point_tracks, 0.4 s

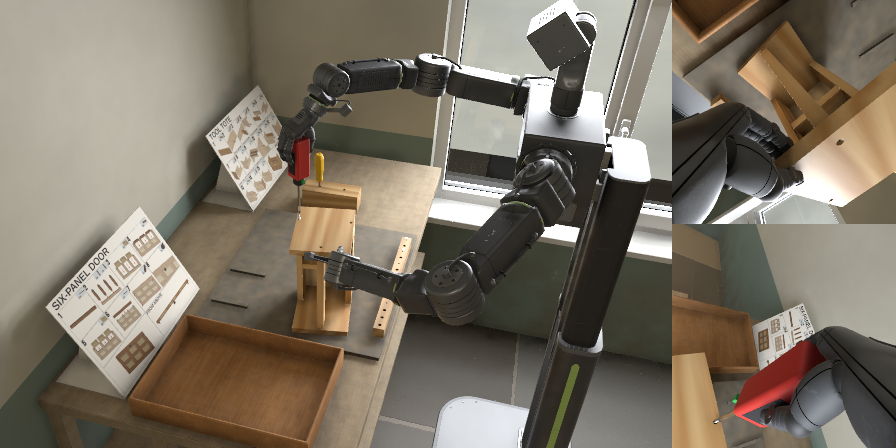R -91 -163 1650, -3 83 56, -83 29 -47, 36, tips 12 15 104, 17 62 105, 2 65 105, -11 55 102, -24 60 92. L 12 74 1659, 8 -58 81, 2 -81 -58, 9, tips 13 -27 104, 20 -49 106, 6 -49 105, -9 -36 47, -18 -35 42. Base. Camera 2134, 2 -81 -58
0: (297.7, 111.2, 1.583)
1: (307.4, 153.7, 1.663)
2: (287.7, 159.2, 1.637)
3: (0.012, 0.015, 0.104)
4: (0.017, 0.062, 0.105)
5: (0.002, 0.065, 0.105)
6: (-0.011, 0.055, 0.102)
7: (-0.024, 0.060, 0.092)
10: (336.1, 284.9, 1.562)
11: (339.9, 248.3, 1.651)
12: (339.6, 257.6, 1.668)
13: (0.013, -0.027, 0.104)
14: (0.020, -0.049, 0.106)
15: (0.006, -0.049, 0.105)
16: (-0.009, -0.036, 0.047)
17: (-0.018, -0.035, 0.042)
base: (0.000, 0.000, 0.000)

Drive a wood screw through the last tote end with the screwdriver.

0: (298.5, 111.9, 1.585)
1: (305.5, 155.1, 1.662)
2: (291.1, 159.1, 1.642)
3: (0.016, 0.061, 0.081)
4: (0.017, 0.030, 0.092)
5: (0.004, 0.043, 0.095)
6: (-0.009, 0.061, 0.104)
10: (336.3, 284.7, 1.562)
11: (340.1, 249.4, 1.653)
12: (339.9, 255.8, 1.665)
13: (0.022, -0.073, 0.069)
14: (0.013, -0.019, 0.088)
15: (0.003, -0.023, 0.088)
17: (-0.018, -0.035, 0.043)
